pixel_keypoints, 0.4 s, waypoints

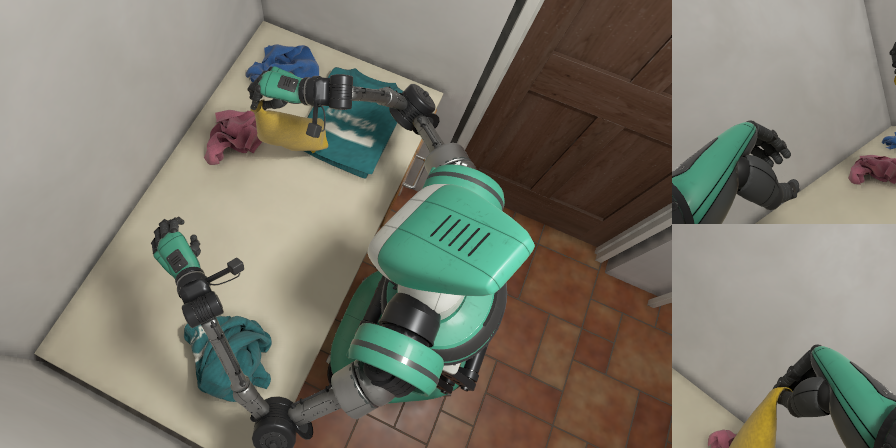R -185 -278 1138, -57 16 81, -78 -42 -46, 0, tips 14 43 124, 21 50 125, 3 48 124, -12 47 122, -28 48 109. L -338 17 1098, -13 -34 93, 61 71 35, 30, tips 15 -24 125, 21 -69 125, 4 -69 125, -12 -70 122, -28 -72 109. Base. Camera 2187, 2 -35 -93

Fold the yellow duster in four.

R445290492423321493416315492t507537480i498477489m502491495r500501500l500500500 L341549502362530504340500499t500511500i500489500m500489500r500490500l500489500 B500500500
